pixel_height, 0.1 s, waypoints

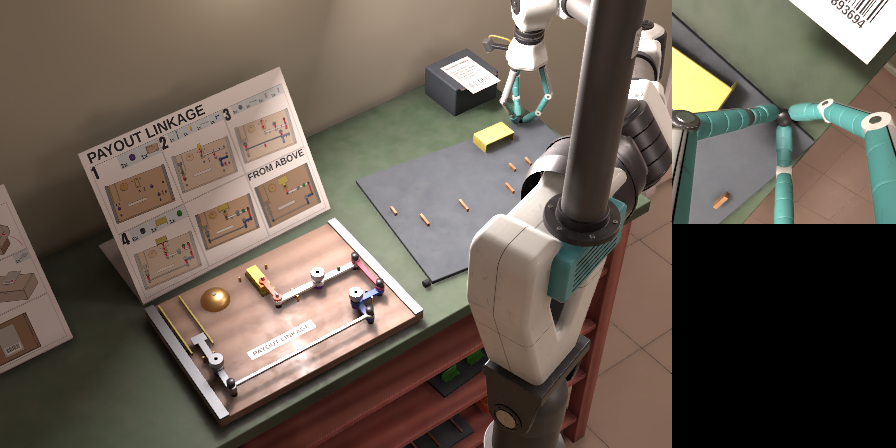R 337 1373 1728, 0 100 1, 77 0 64, 10, tips 0 -11 199, 10 6 199, -9 6 199. Base. Camera 1395, -3 70 72, 100 4 0

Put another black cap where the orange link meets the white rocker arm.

R519108045499500500490t500506498i491495497m509495496 B500500500
